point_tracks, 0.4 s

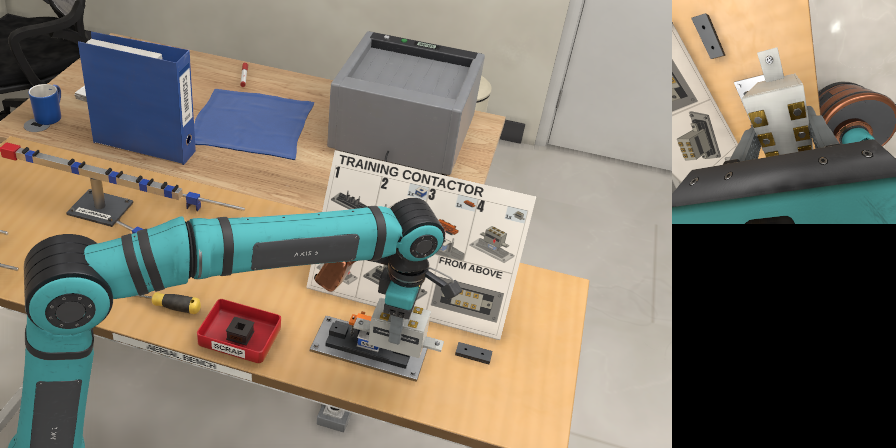R 116 183 1505, -6 78 62, -31 58 -75, 56. Camera 1230, 6 -78 -63
0: (406.1, 275.0, 1.430)
1: (403.9, 310.1, 1.533)
2: (393.3, 338.0, 1.476)

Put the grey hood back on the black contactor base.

0: (381.2, 244.8, 1.481)
1: (380.2, 282.0, 1.581)
2: (370.5, 304.6, 1.532)
